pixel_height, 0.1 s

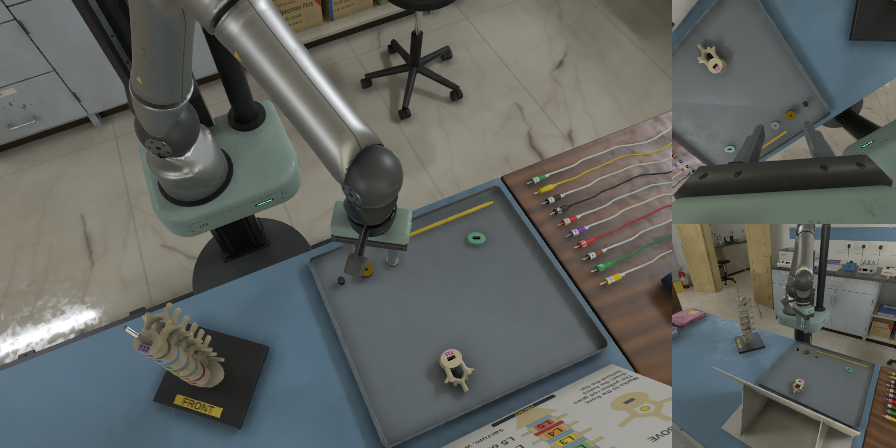R 6 714 336, -1 100 1, -98 -1 18, 56. Base. Camera 904, -6 87 48, 100 7 0

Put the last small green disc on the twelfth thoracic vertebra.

R396247166500497500500 B500500500
